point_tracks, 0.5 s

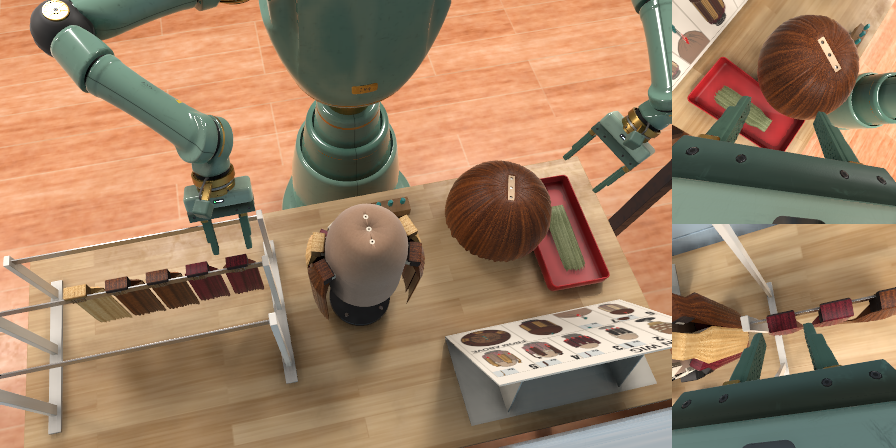R -187 35 972, 10 81 58, -98 19 -10, 48. L 518 -111 1128, -49 57 66, -57 -78 26, 79. Base. Camera 1205, 0 -43 -90
0: (215.6, 185.9, 0.902)
1: (249.4, 239.0, 0.975)
2: (211.7, 246.2, 0.969)
10: (632.3, 130.5, 1.049)
11: (567.3, 152.0, 1.141)
12: (599.9, 188.0, 1.116)
base: (0.000, 0.000, 0.000)

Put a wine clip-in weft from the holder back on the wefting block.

0: (215.6, 185.9, 0.902)
1: (249.5, 239.1, 0.975)
2: (211.7, 246.3, 0.968)
10: (631.9, 141.1, 1.037)
11: (566.6, 152.4, 1.142)
12: (592.1, 197.4, 1.104)
